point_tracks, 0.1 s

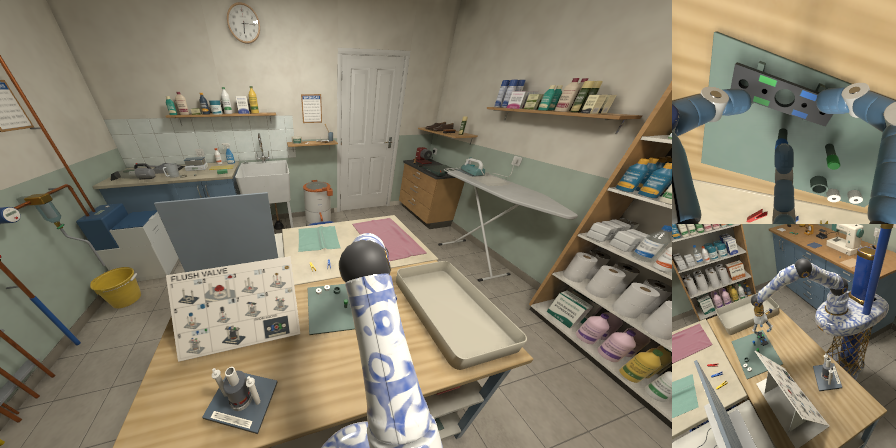R 154 317 864, 7 86 51, -100 4 7, 58, tips 0 -37 139, 32 18 138, -31 18 139. Base. Camera 1624, 0 -86 -51
0: (375.5, 282.8, 0.803)
1: (385.0, 305.0, 0.862)
2: (364.7, 305.3, 0.867)
3: (0.000, -0.037, 0.139)
4: (0.032, 0.018, 0.138)
5: (-0.031, 0.018, 0.139)
base: (0.000, 0.000, 0.000)

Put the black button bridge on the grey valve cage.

0: (382.2, 284.3, 0.832)
1: (390.8, 304.3, 0.896)
2: (371.7, 307.0, 0.893)
4: (0.032, 0.018, 0.139)
5: (-0.032, 0.019, 0.139)
